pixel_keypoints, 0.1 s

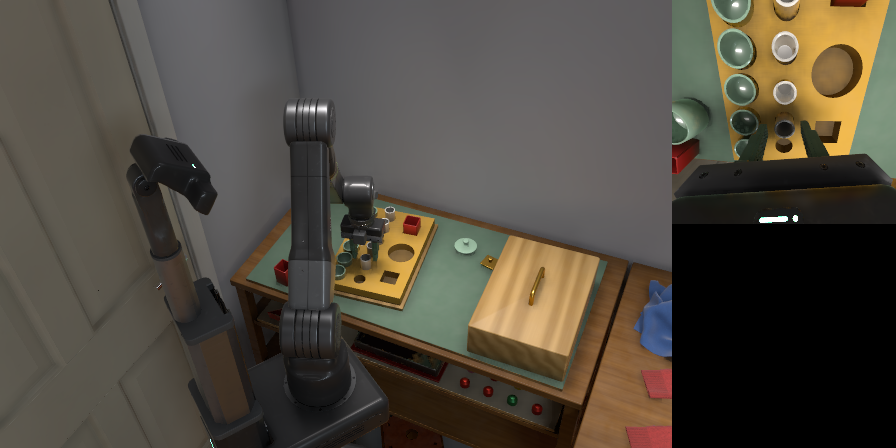R 80 83 1932, 9 74 66, 96 12 -26, 46. Base. Camera 1445, -9 -74 -66

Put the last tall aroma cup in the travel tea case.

R523475497515522498538526498 B500500500
